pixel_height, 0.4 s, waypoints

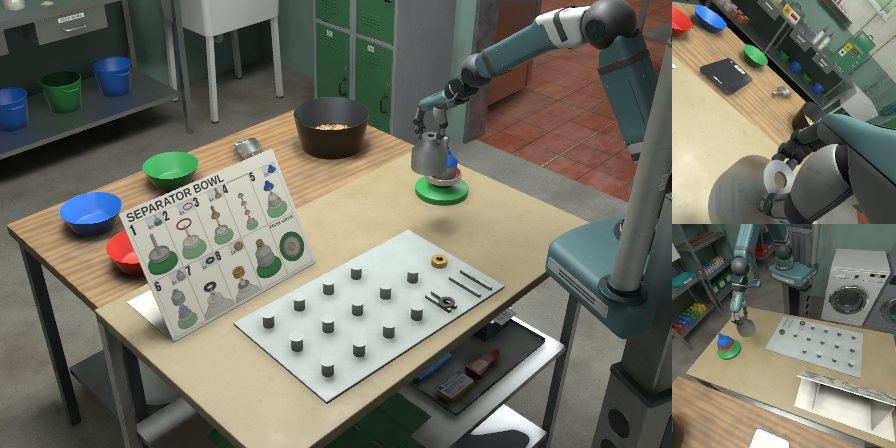R 236 905 1761, 0 100 1, -66 0 75, 35, tips 15 22 124, 25 71 126, 7 73 125. Base. Camera 1158, 0 55 83, 100 0 0

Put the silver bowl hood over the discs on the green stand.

R445101291502519500485t504535487i497481495m499482493 B500500500
